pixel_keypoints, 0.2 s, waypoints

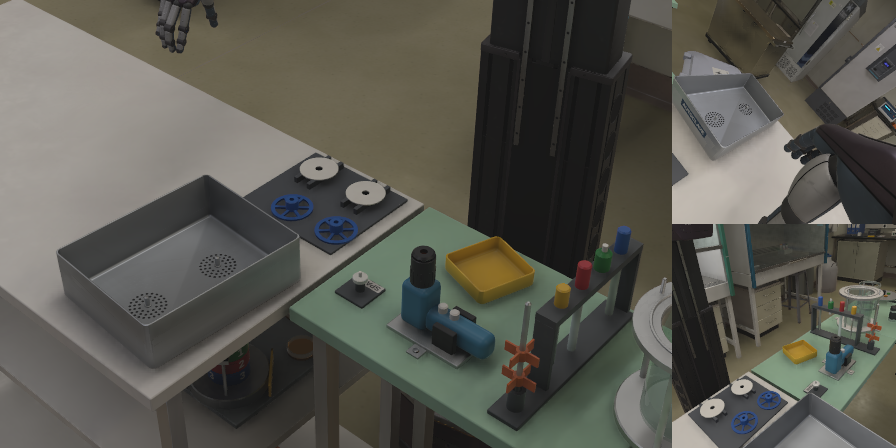R -231 -313 1845, 1 79 61, -52 53 -67, 81, tips 13 -10 103, 18 89 104, 3 90 105, -11 90 102, -24 88 86. Base. Camera 1164, -1 -79 -61

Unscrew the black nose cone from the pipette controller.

R354127500
